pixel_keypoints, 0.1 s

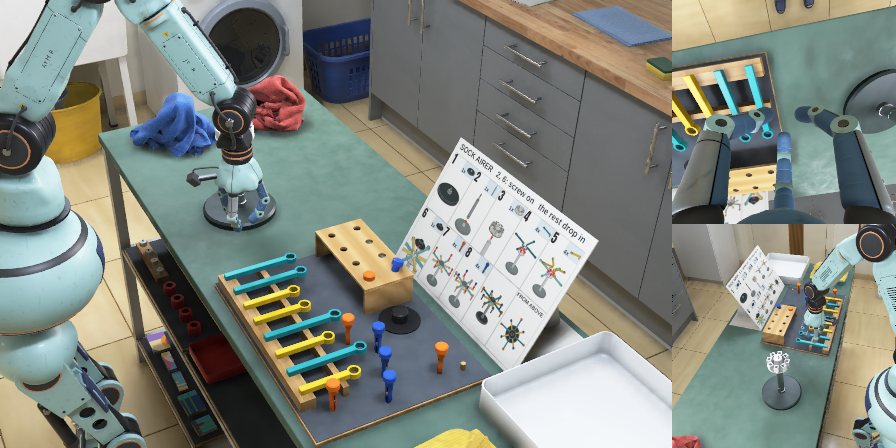R -195 -10 1823, -2 80 60, 20 -58 79, 30, tips 0 -23 146, 20 11 147, -20 11 146. Base. Camera 1158, 0 -83 -56

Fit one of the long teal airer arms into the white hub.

R405444498408530495404506498t500499501i500500500m499501500 B500500500
